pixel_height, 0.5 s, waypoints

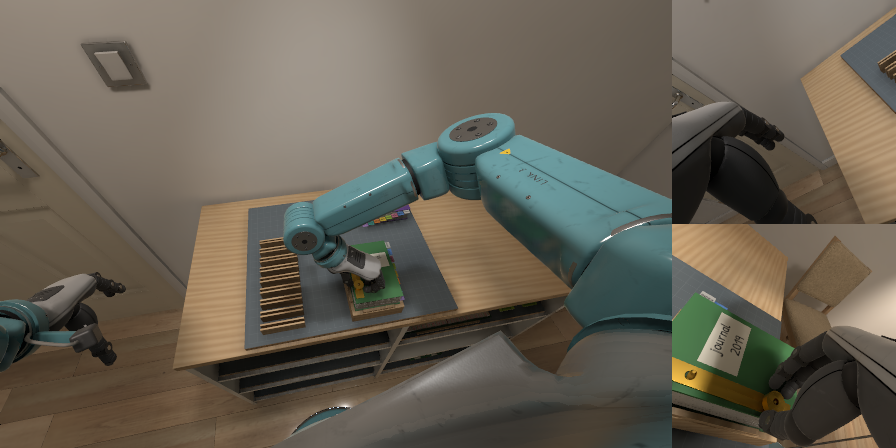R 52 545 279, 0 100 0, 99 0 -17, 23, tips 15 28 124, 24 66 126, 6 66 125. L -357 428 155, 0 100 0, 39 0 -92, 96, tips 15 12 123, 21 -106 124, 4 -106 125. Base. Head -23 50. Camera 664, 0 77 64, 100 0 0

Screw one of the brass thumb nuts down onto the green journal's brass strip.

R358283118500511501478t501509498i499491498m500494499 L111320236 B500500500 E500500
